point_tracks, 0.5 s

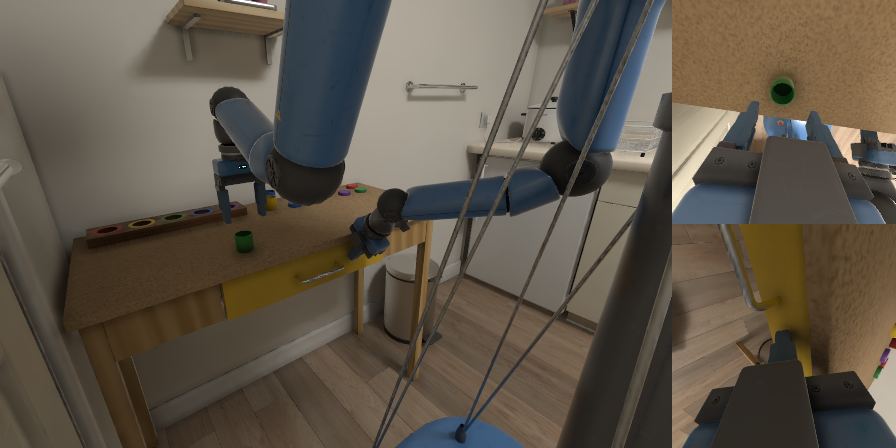R 49 83 853, -35 55 76, -48 -80 36, 0. L -204 -24 703, 2 93 35, 82 -22 53, 69. Base. Camera 1078, -2 -93 -36
0: (372.5, 230.0, 0.762)
1: (355.1, 256.8, 0.850)
2: (351.4, 250.6, 0.857)
10: (236.7, 158.3, 0.661)
11: (262.4, 208.5, 0.727)
12: (223.6, 216.5, 0.679)
base: (0.000, 0.000, 0.000)

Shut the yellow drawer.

0: (372.2, 230.0, 0.763)
1: (354.8, 256.7, 0.851)
2: (351.2, 250.6, 0.858)
10: (236.7, 158.5, 0.662)
11: (262.3, 208.7, 0.728)
12: (223.7, 216.7, 0.681)
